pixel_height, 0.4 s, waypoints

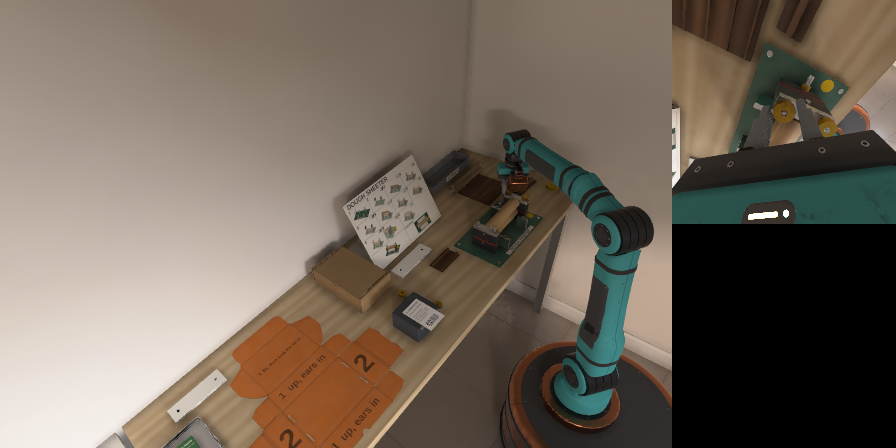R 563 1142 1451, -1 100 0, 100 1 -9, 34. Base. Camera 1269, -8 64 76, 99 13 0

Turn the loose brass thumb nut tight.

R508189126500602500490
